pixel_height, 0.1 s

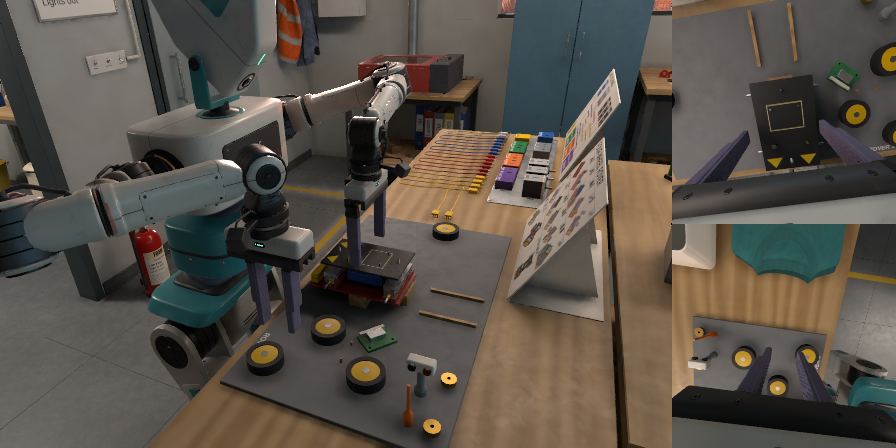R -118 485 615, 0 100 0, -90 0 44, 45. L 44 533 924, 0 100 0, -44 0 -90, 128. Base. Camera 658, -2 46 89, 100 5 0

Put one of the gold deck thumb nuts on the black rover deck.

R310320164500500500504 L372228141500500500500 B500500500
